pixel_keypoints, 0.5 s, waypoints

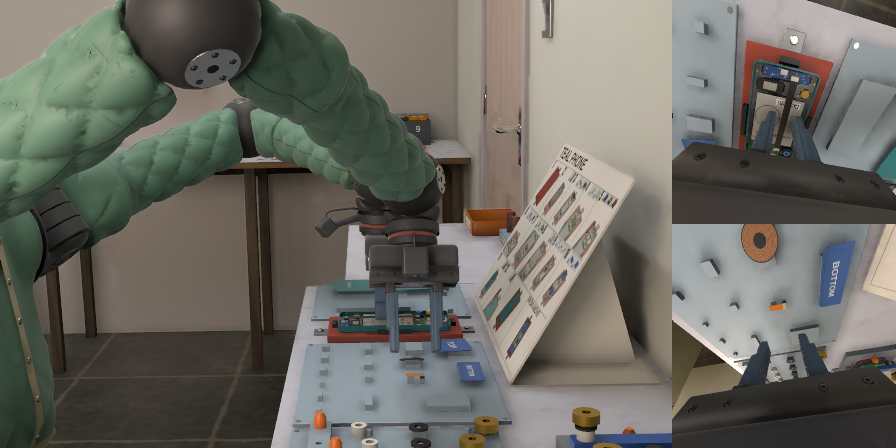R 99 148 1241, 1 97 -25, 100 -1 0, 40. L 70 130 1519, 3 98 19, 3 -19 98, 24. Camera 1269, -3 -98 -19

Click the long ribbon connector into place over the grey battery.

R575535500 L543510501544622493545628508
